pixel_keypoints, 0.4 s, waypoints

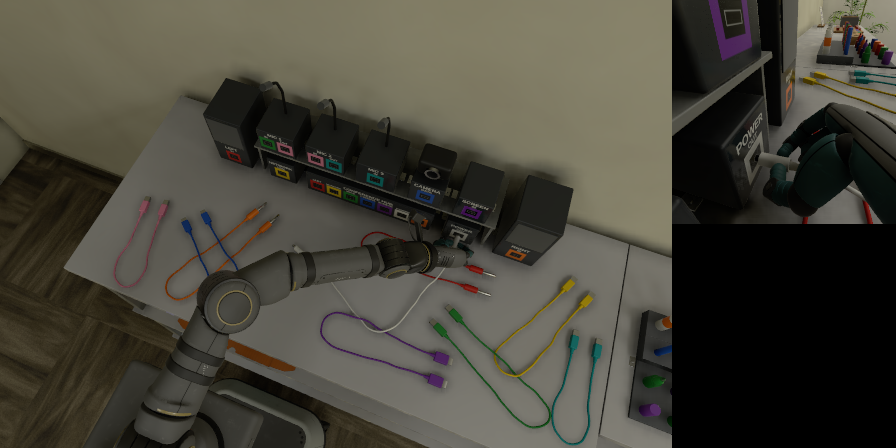R 264 44 1051, 33 -27 90, 89 40 -20, 2, tips 14 27 90, 15 45 93, 6 38 53. Base. Camera 1000, -1 -42 -91

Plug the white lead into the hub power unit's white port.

R613552503616523502623527503t503518490i504484488m500500500 B500500500
